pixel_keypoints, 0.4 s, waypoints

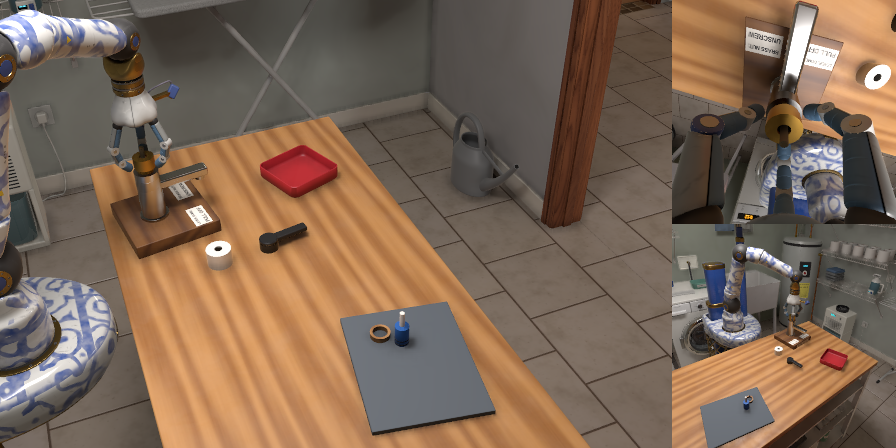R -381 -130 1587, 3 80 60, 20 58 -79, 51, tips 0 -34 147, 29 17 146, -29 17 147. Base. Camera 1847, -3 -80 -60

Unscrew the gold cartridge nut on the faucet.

R296320499314385501302416498i501500500m500500500 B500500500
